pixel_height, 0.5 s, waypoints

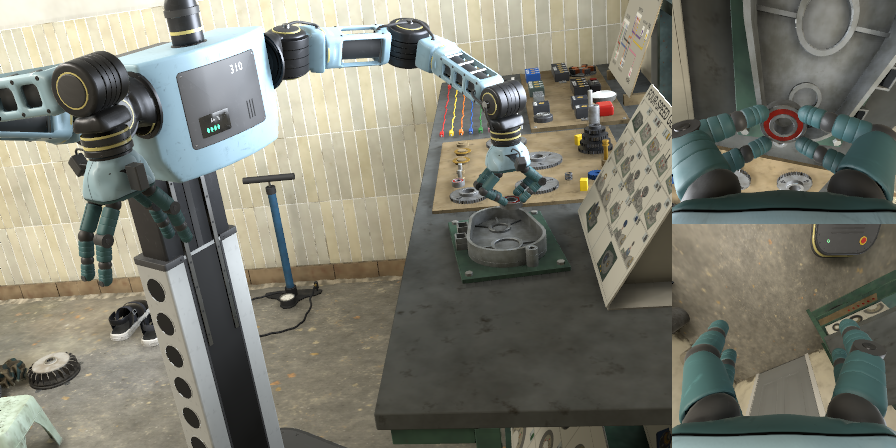R -317 363 903, 0 100 0, 62 0 78, 112, tips 19 -66 131, 19 66 131, -19 66 131, -19 -66 131. L 267 608 1470, 0 100 0, -99 0 -11, 24, tips 19 20 109, 19 -21 109, -19 -20 109, -19 20 109. Base. Camera 677, -6 37 93, 99 16 0

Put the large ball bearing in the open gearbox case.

R137250314 L505238037499517500485t500492495i500513492m500512492r500489493 B500500500
